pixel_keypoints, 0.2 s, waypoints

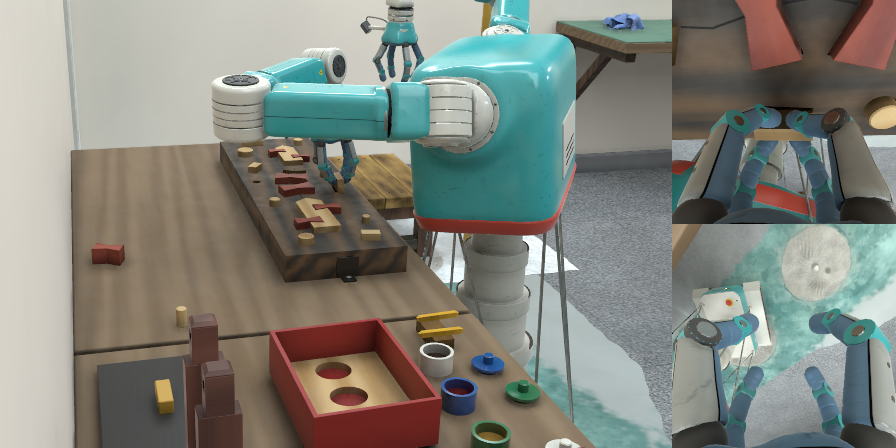R 146 -349 2087, -1 93 36, 95 -10 29, 60, tips 0 -36 123, 36 0 123, 0 37 123, -37 0 124. L 2 -90 1707, 12 94 32, -81 -9 58, 15, tips 0 12 121, 12 0 122, 0 -17 122, -16 0 122. Base. Camera 599, 3 -93 -36

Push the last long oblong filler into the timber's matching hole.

R563201500546279501574276500t500500500i501500501m500500500r500500500 L491340502494430499503431504t500475481i461498461m499540462r539498463 B500500500
